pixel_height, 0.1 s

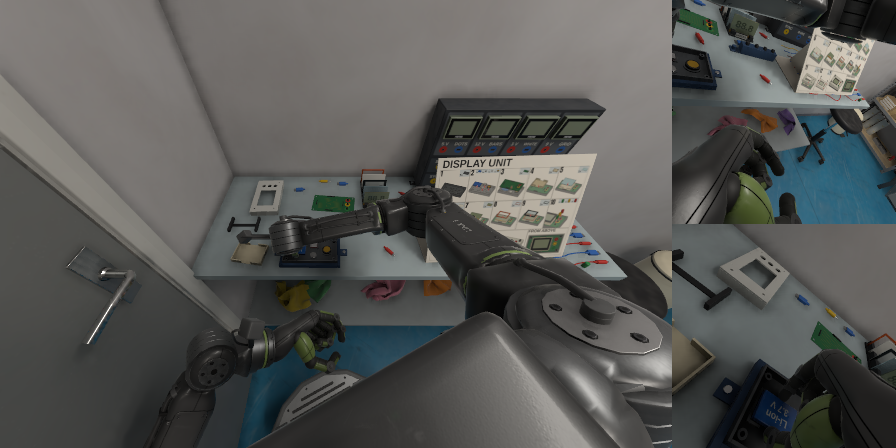R -118 570 393, -1 100 2, 1 -2 100, 18, tips 15 23 124, 15 68 125, 6 45 64, -10 42 58, -22 41 52. L 14 481 97, 84 40 -36, -27 -27 -92, 10, tips 17 -29 106, 18 -65 108, 6 -43 74, -10 -40 66, -21 -39 60. Base. Head -25 49. Camera 596, 0 76 65, 100 0 0

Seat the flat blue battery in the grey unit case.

R296247026501500499485t501508499i501493499m500500500r500500500l501499501 L342349115500500500501t500500500i500500500m500500500r500500500l500500500 B500500500 E501500
